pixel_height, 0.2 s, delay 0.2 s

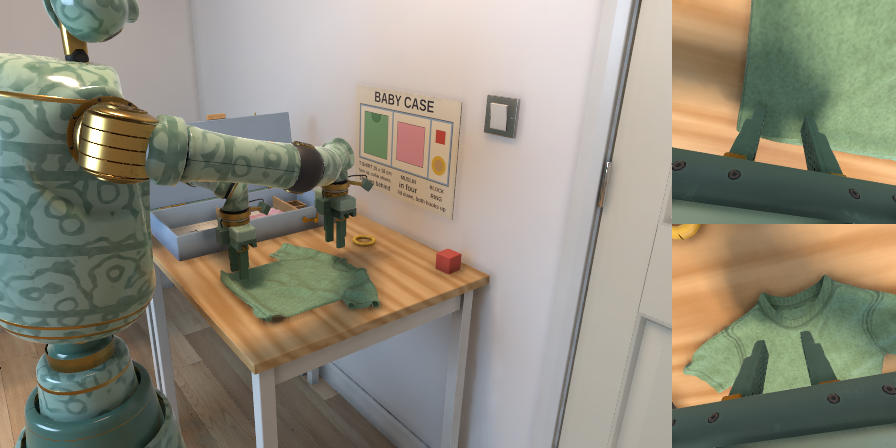R -3 515 1232, 0 100 0, 58 0 -82, 37. L -227 557 1147, 0 100 1, 56 1 -83, 40. Base. Camera 592, 0 36 93, 100 0 0

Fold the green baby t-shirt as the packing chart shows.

R326241056500500500500 L239270031 B500500500
